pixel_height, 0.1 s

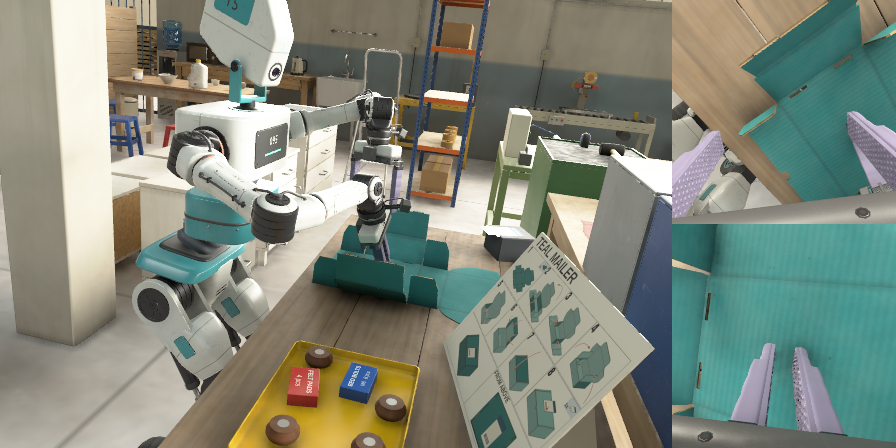R 181 558 1338, 31 90 29, -26 38 -89, 19. L 142 424 1478, 2 100 -7, 73 -6 -68, 128. Base. Camera 579, 3 32 95, 100 -9 0

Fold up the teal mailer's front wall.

R383273005500500501501 L367212123505466503500 B500500500
